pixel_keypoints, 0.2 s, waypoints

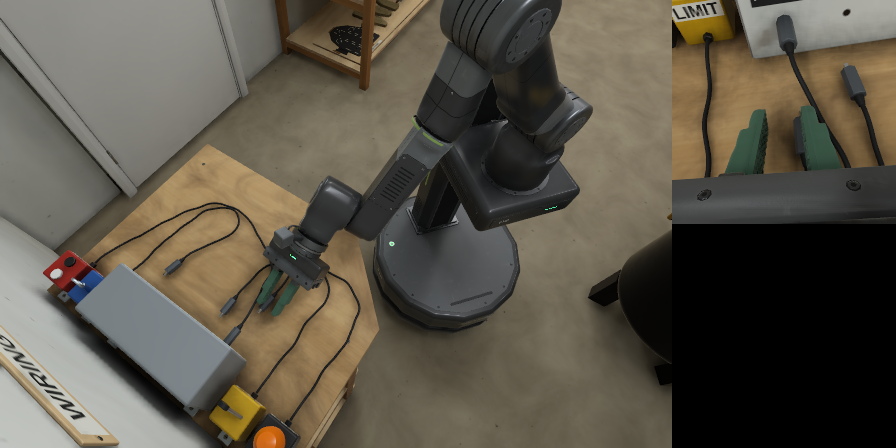R -121 148 722, -52 84 18, -77 -55 32, 26. Base. Camera 733, -1 -49 -87

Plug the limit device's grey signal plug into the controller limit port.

R463532513439621513422599512 B500500500
